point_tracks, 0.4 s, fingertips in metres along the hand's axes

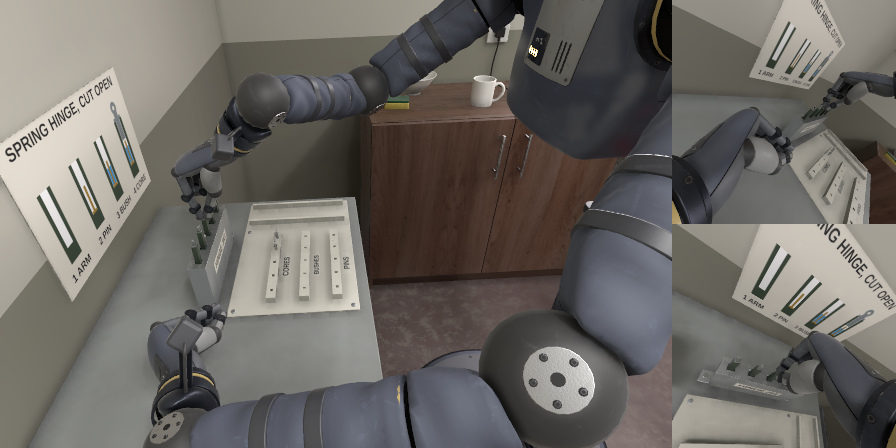R -217 -19 682, -6 81 59, -98 -16 11, 0, tips 15 43 124, 17 54 126, 7 45 63, -10 43 57, -22 42 52. L -169 125 574, 32 -24 92, 94 17 -29, 0, tips 13 -39 123, 21 -48 125, 4 -49 125, -12 -51 122, -28 -53 110. Base. Camera 499, -3 -81 -58
0: (192.6, 144.4, 0.611)
1: (208.7, 212.3, 0.680)
2: (197.2, 210.5, 0.683)
3 thumb: (0.015, 0.043, 0.124)
4 index: (0.017, 0.054, 0.126)
5 middle: (0.007, 0.045, 0.063)
6 ring: (-0.010, 0.043, 0.057)
7 little: (-0.022, 0.042, 0.052)
10: (149.8, 360.6, 0.465)
11: (219.3, 315.0, 0.572)
12: (206.9, 311.6, 0.577)
13 thumb: (0.013, -0.039, 0.123)
14 index: (0.021, -0.048, 0.125)
15 middle: (0.004, -0.049, 0.125)
16 ring: (-0.012, -0.051, 0.122)
17 little: (-0.028, -0.053, 0.110)
base: (0.000, 0.000, 0.000)

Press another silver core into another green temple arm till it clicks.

0: (191.4, 143.5, 0.610)
1: (208.4, 211.4, 0.680)
2: (196.9, 209.6, 0.683)
3 thumb: (0.015, 0.041, 0.124)
4 index: (0.017, 0.055, 0.126)
6 ring: (-0.010, 0.042, 0.057)
10: (148.8, 361.2, 0.465)
11: (218.4, 315.4, 0.572)
12: (206.1, 312.1, 0.578)
13 thumb: (0.014, -0.042, 0.123)
14 index: (0.022, -0.050, 0.125)
15 middle: (0.004, -0.049, 0.124)
17 little: (-0.027, -0.054, 0.110)
